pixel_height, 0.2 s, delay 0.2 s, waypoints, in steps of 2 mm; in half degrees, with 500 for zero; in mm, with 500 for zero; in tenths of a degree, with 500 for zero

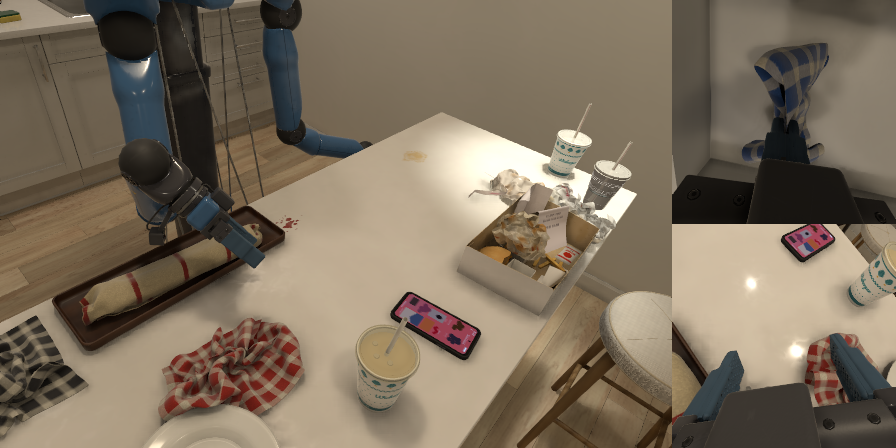R -103 529 570, 74 66 -11, 26 -43 -86, 94. L 200 1013 1434, 9 100 4, -67 9 -73, 3. Base. Camera 1560, 6 63 78, 100 -9 0

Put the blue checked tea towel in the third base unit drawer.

R250248515 L363199267503500497497 B500500500
